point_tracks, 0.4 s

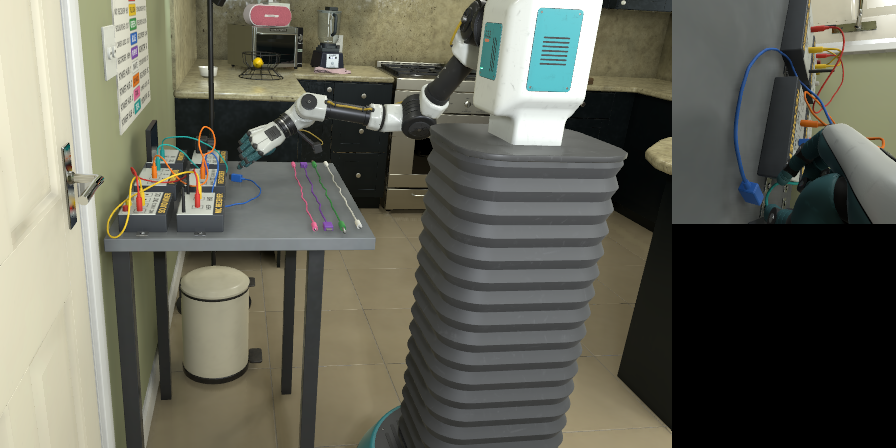R -254 -165 1683, -72 56 41, -33 25 -91, 11, tips 15 29 124, 15 65 125, 7 44 74, -10 40 66, -22 39 59. Base. Camera 1338, 6 -94 -34
0: (272.7, 136.9, 1.633)
1: (245.9, 162.6, 1.697)
2: (240.7, 164.4, 1.669)
3: (0.015, 0.029, 0.124)
4: (0.015, 0.065, 0.125)
5: (0.007, 0.044, 0.074)
6: (-0.010, 0.040, 0.066)
7: (-0.022, 0.039, 0.059)
base: (0.000, 0.000, 0.000)

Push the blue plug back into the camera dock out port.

0: (272.2, 139.6, 1.636)
1: (245.6, 165.2, 1.700)
2: (240.3, 167.1, 1.672)
4: (0.015, 0.065, 0.126)
5: (0.006, 0.044, 0.074)
7: (-0.021, 0.040, 0.059)
